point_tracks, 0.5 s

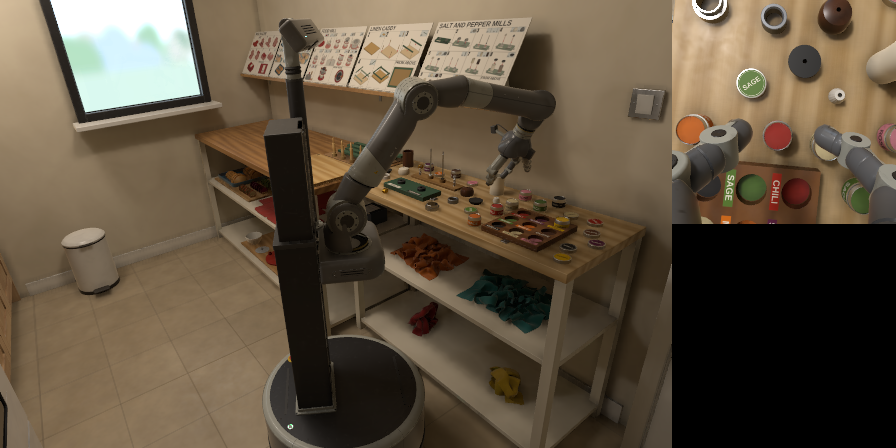R 556 -163 1522, -17 69 71, 79 -34 51, 53, tips 0 -40 176, 30 124 157, 0 37 178, -30 124 157. Base. Camera 675, -8 -90 -42
0: (513.0, 147.2, 1.437)
1: (490.7, 178.4, 1.504)
2: (503.5, 172.5, 1.541)
3: (0.000, -0.040, 0.176)
4: (0.030, 0.124, 0.157)
5: (0.000, 0.037, 0.178)
6: (-0.030, 0.124, 0.157)
base: (0.000, 0.000, 0.000)

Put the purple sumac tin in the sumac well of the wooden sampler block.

0: (483.3, 140.9, 1.494)
1: (460.5, 165.6, 1.583)
2: (477.1, 161.3, 1.607)
3: (0.000, -0.039, 0.176)
4: (0.030, 0.125, 0.157)
6: (-0.030, 0.125, 0.157)
